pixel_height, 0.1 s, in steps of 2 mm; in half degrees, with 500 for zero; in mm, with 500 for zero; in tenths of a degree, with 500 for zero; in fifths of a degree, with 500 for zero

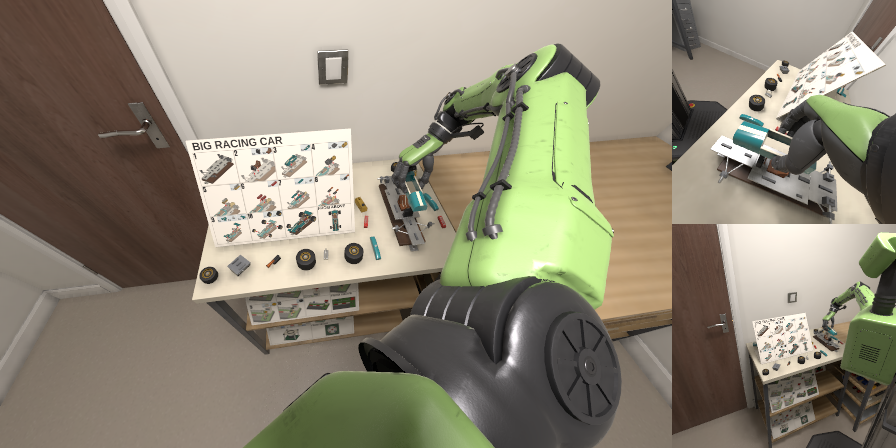R 214 485 512, 5 96 -26, -99 2 -14, 32, tips 15 23 124, 24 70 125, 6 70 125, -10 43 55. Base. Head -38 52. Camera 628, 0 79 61, 100 0 0

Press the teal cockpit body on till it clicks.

R409191060499500501485t502518495i499490498m500491497r500500500 B500500500
